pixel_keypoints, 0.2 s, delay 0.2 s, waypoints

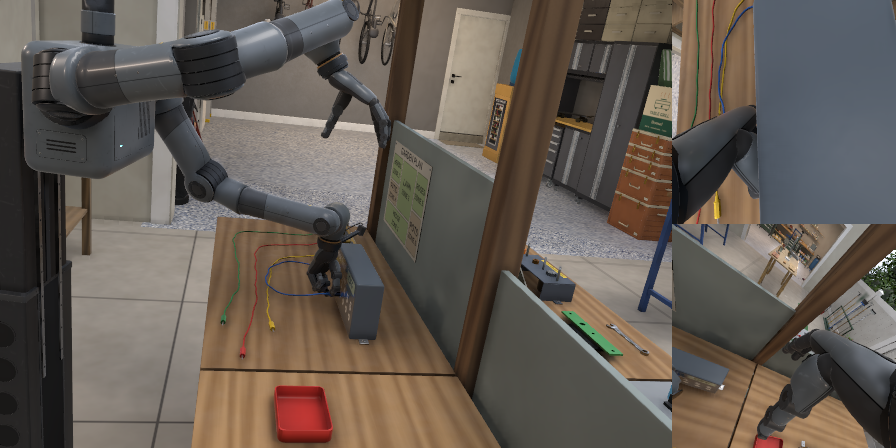R 38 -184 1233, -13 95 30, 99 14 -1, 96, tips 17 -13 122, 29 106 123, 6 107 125, -18 107 121. L -10 196 1587, 25 96 -16, 62 -28 -73, 0, tips 12 -35 106, 25 -57 109, 6 -45 64, -14 -43 57. Base. Camera 705, 13 -94 -30

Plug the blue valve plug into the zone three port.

R525281499t500500500 L485543500499604497491609503t504510501i501489499m500502507r500502506 B500500500
